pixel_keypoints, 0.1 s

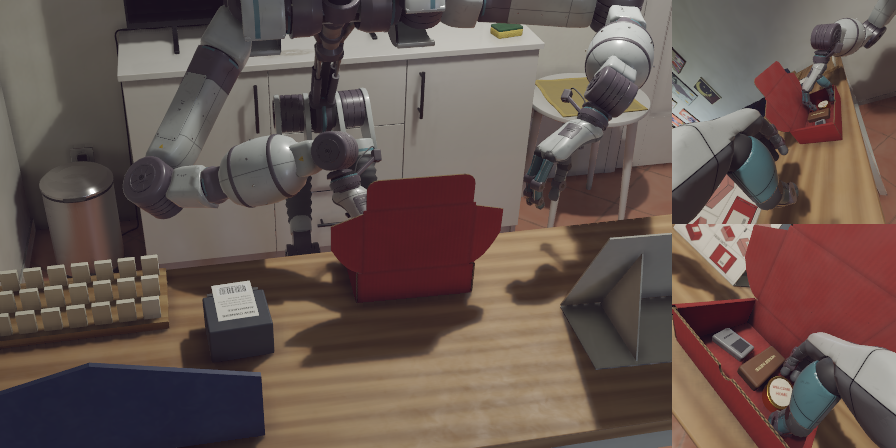R 77 83 1885, 3 84 54, 47 47 -75, 64, tips 21 16 153, 30 100 155, 6 100 154. L 438 -61 1876, -15 91 39, 73 -17 66, 50, tips 22 -23 153, 30 -93 155, 6 -93 155. Base. Camera 1902, 0 -84 -54

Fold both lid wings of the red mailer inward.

R535463490524520492547553488t500495500i500505500m500505500 L714371497714450497688456493t500510500i500491500m500490500 B500500500
